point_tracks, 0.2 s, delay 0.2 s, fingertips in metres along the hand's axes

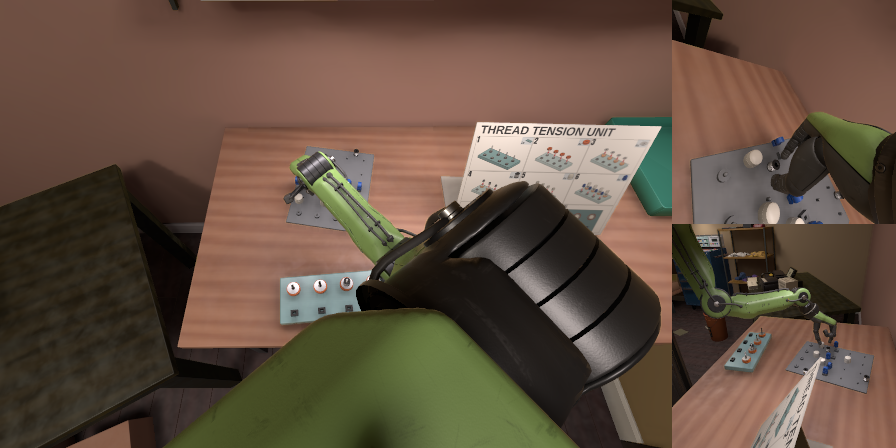R -80 -108 883, 15 39 91, -52 -75 40, 15, tips 15 26 124, 15 68 126, 7 44 74, -10 40 66. Base. Head -40 62. Camera 785, 0 -47 -88
0: (296.0, 161.6, 0.774)
1: (309.9, 189.7, 0.876)
2: (304.1, 181.2, 0.890)
3 thumb: (0.015, 0.026, 0.124)
4 index: (0.015, 0.068, 0.126)
5 middle: (0.007, 0.044, 0.074)
6 ring: (-0.010, 0.040, 0.066)
base: (0.000, 0.000, 0.000)
head: (-0.698, 1.082)

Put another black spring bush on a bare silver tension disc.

0: (296.0, 161.5, 0.778)
1: (309.7, 189.3, 0.881)
2: (303.9, 180.8, 0.895)
5 middle: (0.007, 0.044, 0.075)
head: (-0.697, 1.082)
